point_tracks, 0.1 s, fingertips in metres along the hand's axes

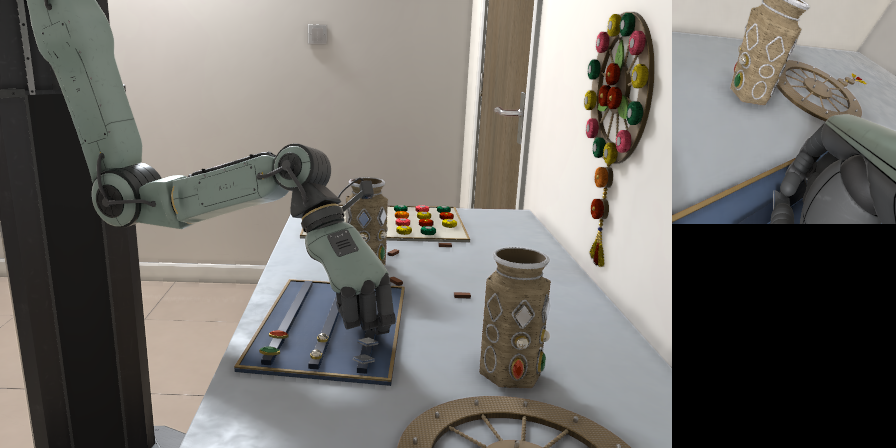R 51 156 935, 15 92 36, 41 27 -87, 2, tips 22 40 129, 24 70 131, 8 51 81, -14 49 73. Camera 431, 1 -96 -29
0: (358.6, 255.1, 0.892)
1: (366.1, 324.6, 0.945)
2: (372.9, 330.7, 0.926)
3 thumb: (0.022, 0.040, 0.129)
4 index: (0.024, 0.070, 0.131)
5 middle: (0.008, 0.051, 0.081)
6 ring: (-0.014, 0.049, 0.073)

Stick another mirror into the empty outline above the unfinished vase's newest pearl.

0: (359.3, 255.5, 0.891)
1: (366.4, 324.8, 0.944)
2: (372.6, 330.6, 0.927)
3 thumb: (0.023, 0.047, 0.126)
4 index: (0.025, 0.064, 0.128)
5 middle: (0.008, 0.051, 0.079)
6 ring: (-0.014, 0.050, 0.071)
